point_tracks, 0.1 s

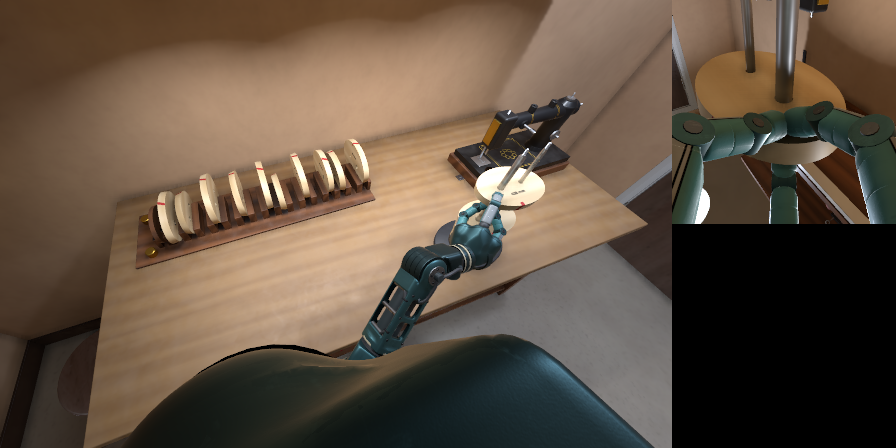R 348 -42 604, 56 -73 39, -76 -64 -11, 9, tips 0 -6 146, 7 4 148, -21 12 153. Base. Head -36 54. Camera 695, 0 -59 -81
0: (470.7, 245.2, 0.558)
1: (494.6, 208.4, 0.606)
2: (485.6, 200.1, 0.603)
3: (0.000, -0.006, 0.146)
4: (0.007, 0.004, 0.148)
5: (-0.021, 0.012, 0.153)
base: (0.000, 0.000, 0.000)
head: (-0.628, 0.941)

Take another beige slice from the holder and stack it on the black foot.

0: (463.3, 254.6, 0.590)
1: (488.2, 220.4, 0.638)
2: (476.4, 209.6, 0.634)
3: (0.000, 0.009, 0.136)
4: (-0.020, -0.011, 0.124)
5: (0.020, -0.012, 0.121)
